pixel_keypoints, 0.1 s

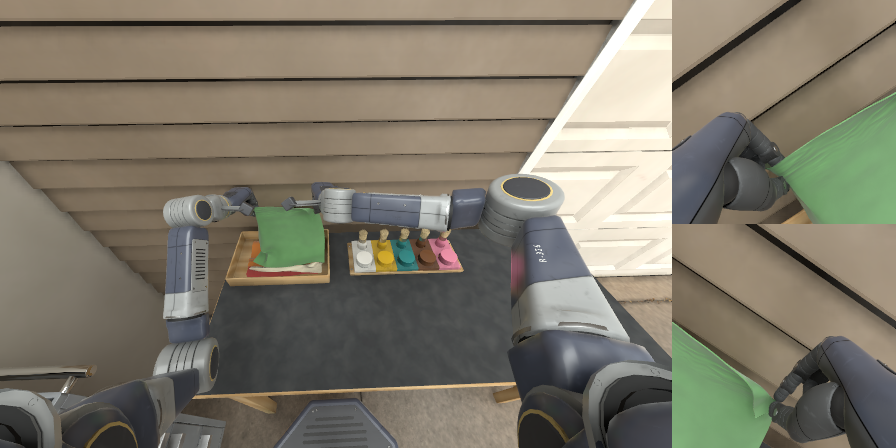R -61 -48 689, -19 45 88, -13 -89 43, 0, tips 16 40 123, 16 55 125, 7 45 63, -10 43 56, -22 42 51. L -248 -35 694, 16 44 88, -7 90 -44, 0, tips 7 -46 123, 20 -46 124, 6 -45 63, -10 -43 56, -22 -42 51. Base. Camera 671, 0 -70 -72

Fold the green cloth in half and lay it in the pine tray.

R484440496480481494479469500t501516493i503483493m500500500r500500500l501499500 L398449498418488495420476501t510488497i500512494m500500500r500501500l501501500 B500500500
